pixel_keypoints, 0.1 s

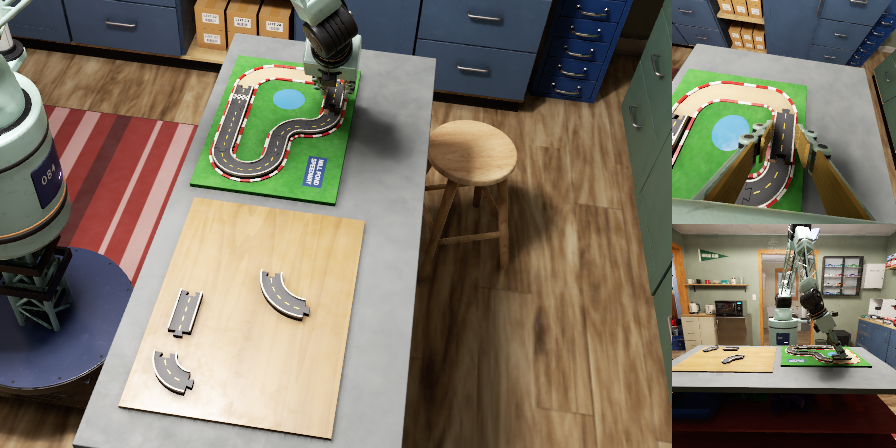R -3 -334 1912, 3 18 98, 99 14 -5, 43. Camera 1262, 5 -67 -74

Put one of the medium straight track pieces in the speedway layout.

R497271502487296502509300502
